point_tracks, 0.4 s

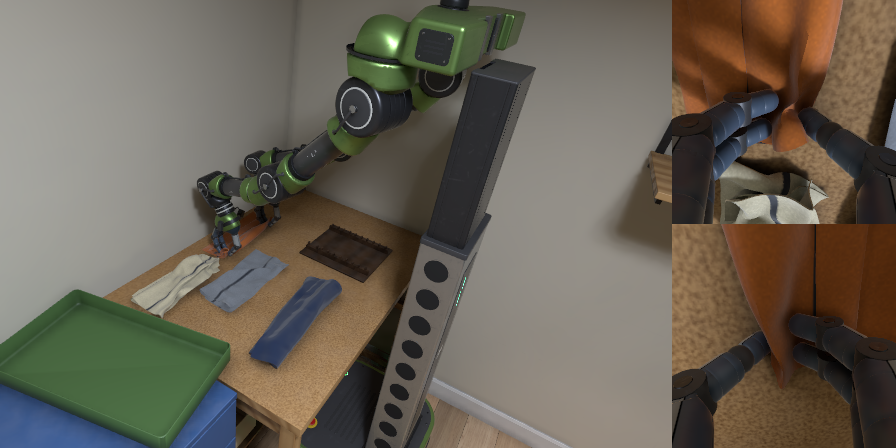R -263 -10 1706, -18 82 55, -85 -42 33, 12, tips 0 -17 146, 12 12 147, -12 13 147. L -373 87 1523, -18 82 55, 85 42 -33, 15, tips 0 18 146, 12 -13 147, -12 -15 147. Base. Camera 939, 13 -84 -52
0: (269.1, 193.4, 1.640)
1: (269.2, 222.0, 1.701)
2: (262.5, 218.5, 1.711)
3: (0.000, -0.017, 0.146)
4: (0.012, 0.012, 0.147)
5: (-0.012, 0.013, 0.147)
10: (227.0, 219.7, 1.457)
11: (229.1, 251.0, 1.517)
12: (221.2, 246.4, 1.529)
13: (0.000, 0.018, 0.146)
14: (0.012, -0.013, 0.147)
15: (-0.012, -0.015, 0.147)
base: (0.000, 0.000, 0.000)

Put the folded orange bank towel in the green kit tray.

0: (268.5, 193.5, 1.642)
1: (267.9, 221.7, 1.704)
2: (262.6, 219.0, 1.712)
3: (0.000, -0.018, 0.146)
4: (0.012, 0.003, 0.147)
5: (-0.012, 0.005, 0.147)
10: (226.3, 219.9, 1.459)
11: (226.8, 250.1, 1.521)
12: (222.3, 247.5, 1.528)
13: (0.000, 0.009, 0.146)
14: (0.012, -0.003, 0.147)
15: (-0.012, -0.008, 0.147)
